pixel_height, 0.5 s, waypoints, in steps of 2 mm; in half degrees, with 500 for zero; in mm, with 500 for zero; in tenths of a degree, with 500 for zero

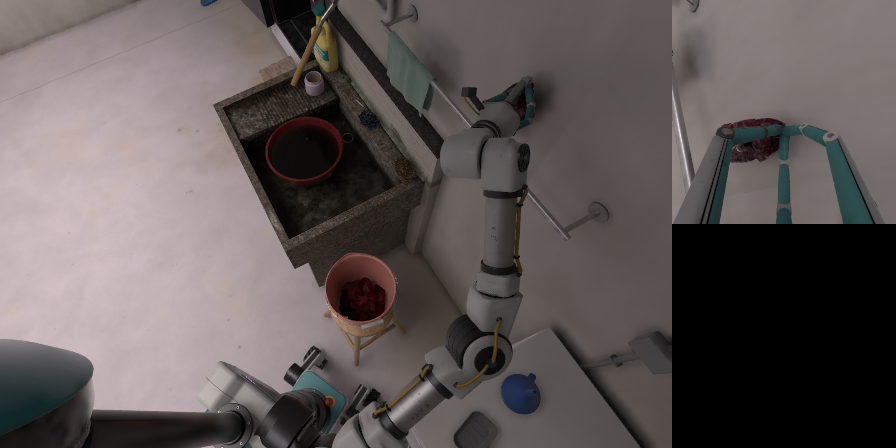R 354 693 636, 59 26 76, 77 -48 -43, 1, tips 0 -9 198, 3 3 200, -7 4 199. Base. Camera 2230, -8 90 42, 100 9 0

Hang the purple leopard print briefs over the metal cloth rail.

R511113726498500501573t500539480i452471464m548473467 B499499500
